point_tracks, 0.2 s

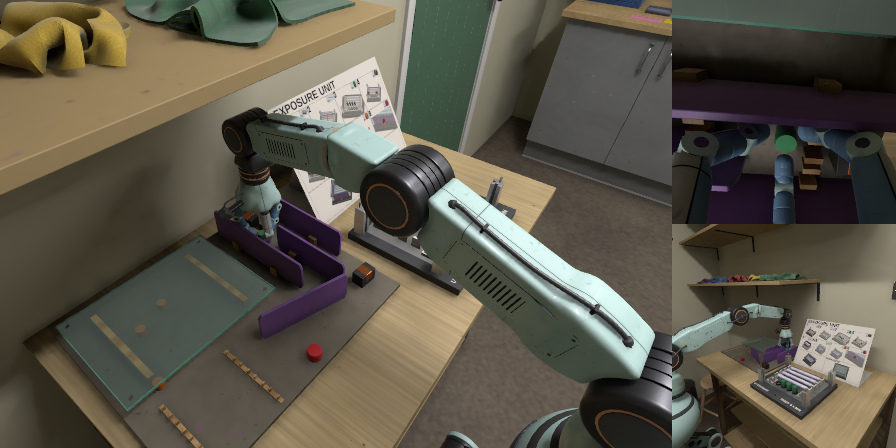R -164 17 952, -1 74 67, -43 -61 67, 30, tips 0 -23 146, 20 11 147, -20 12 147. Base. Camera 690, 2 -75 -66
0: (255.8, 187.9, 0.871)
1: (265.4, 237.8, 0.935)
2: (258.4, 224.0, 0.968)
3: (0.000, -0.023, 0.146)
4: (0.020, 0.011, 0.147)
5: (-0.020, 0.012, 0.147)
base: (0.000, 0.000, 0.000)

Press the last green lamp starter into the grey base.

0: (255.9, 188.5, 0.872)
1: (265.4, 238.2, 0.936)
2: (258.4, 224.4, 0.969)
4: (0.020, 0.012, 0.147)
